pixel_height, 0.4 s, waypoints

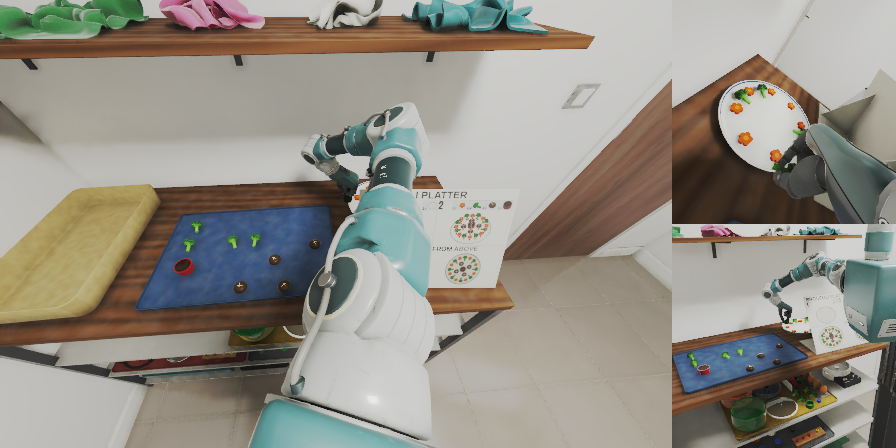R 43 557 642, 1 100 1, 100 -1 -2, 0, tips 15 38 124, 16 58 126, 7 45 63, -10 43 56, -22 42 51. Base. Head -76 48. Camera 641, 0 75 67, 100 0 0

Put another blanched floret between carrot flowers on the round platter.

R364201072499559501500t502512496i502487496m500499500r500499500l501499500 B500500500
